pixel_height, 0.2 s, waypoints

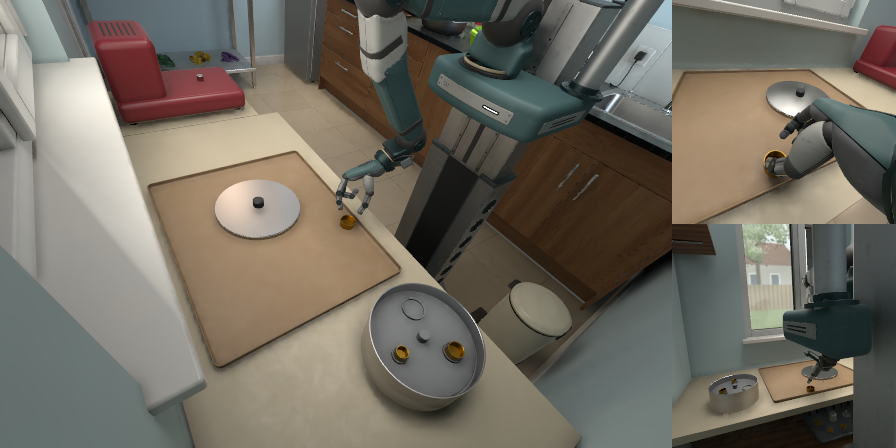R 116 557 607, -9 85 -52, -99 0 17, 23, tips 15 21 124, 16 73 126, 6 43 74. Base. Camera 626, 10 71 69, 99 -14 0

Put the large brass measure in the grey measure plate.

R350207066500500500507t500495500i500504499m500500500 B500500500
